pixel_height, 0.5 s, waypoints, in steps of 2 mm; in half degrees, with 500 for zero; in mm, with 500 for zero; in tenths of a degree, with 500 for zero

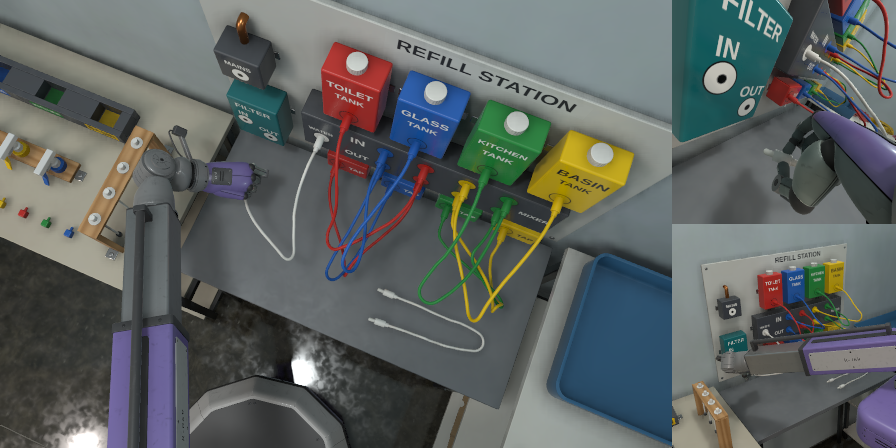R -188 1152 409, 26 94 22, 97 -24 -11, 0, tips 16 36 106, 20 57 102, 7 32 70, -8 29 65, -17 31 57. Base. Camera 2017, -1 97 25, 100 1 0

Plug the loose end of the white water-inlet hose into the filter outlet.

R263155442511529494501t506526478i505479481m500500500r500500499l500500501
